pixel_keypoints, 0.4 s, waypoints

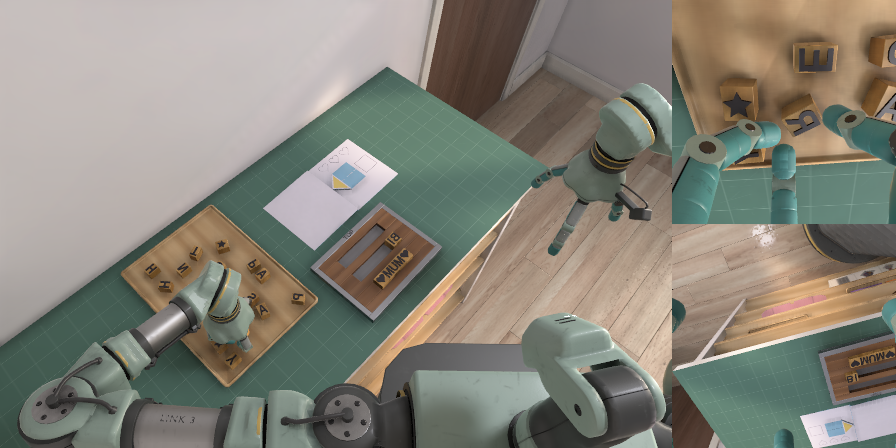R 414 -17 894, -1 54 84, -100 -2 0, 142, tips 0 -82 147, 71 41 147, -71 41 147. L -204 235 1037, -1 54 84, 31 -80 51, 26, tips 0 39 146, 10 -6 146, -10 -6 147. Base. Camera 1046, 1 -54 -84

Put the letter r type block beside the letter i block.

R760421500775485500685483500 L393640514408655514398689511t500500500i500500500m500500500 B500500500
